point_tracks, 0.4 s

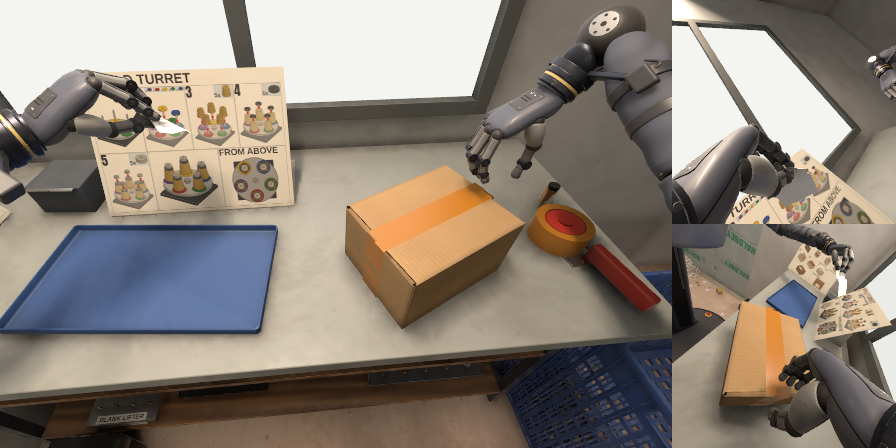R 284 -88 546, 8 76 64, -100 9 1, 40, tips 15 19 124, 21 74 126, 4 75 125, -12 75 122, -27 77 109. L -286 -162 480, 52 -5 85, -38 88 29, 0, tips 15 -41 124, 21 -52 126, 4 -54 124, -12 -49 120, -28 -50 109. Base. Head 4 46. Camera 1292, 0 -70 -72
0: (520.2, 101.8, 0.469)
1: (516.9, 170.3, 0.546)
2: (481.9, 173.5, 0.546)
3: (0.015, 0.019, 0.124)
4: (0.021, 0.074, 0.126)
5: (0.004, 0.075, 0.125)
6: (-0.012, 0.075, 0.122)
7: (-0.027, 0.077, 0.109)
10: (43.6, 93.0, 0.378)
11: (145.5, 123.0, 0.483)
12: (148.3, 110.1, 0.477)
13: (0.015, -0.041, 0.124)
14: (0.021, -0.052, 0.126)
15: (0.004, -0.054, 0.124)
16: (-0.012, -0.049, 0.120)
17: (-0.028, -0.050, 0.109)
base: (0.000, 0.000, 0.000)
head: (0.062, 0.800)

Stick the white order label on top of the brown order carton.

0: (520.1, 102.0, 0.470)
1: (516.8, 170.5, 0.546)
2: (481.8, 173.7, 0.547)
6: (-0.012, 0.074, 0.122)
10: (113.7, 93.1, 0.379)
11: (204.7, 125.7, 0.478)
12: (208.6, 113.0, 0.471)
13: (0.017, -0.048, 0.122)
14: (0.020, -0.046, 0.124)
15: (0.005, -0.052, 0.123)
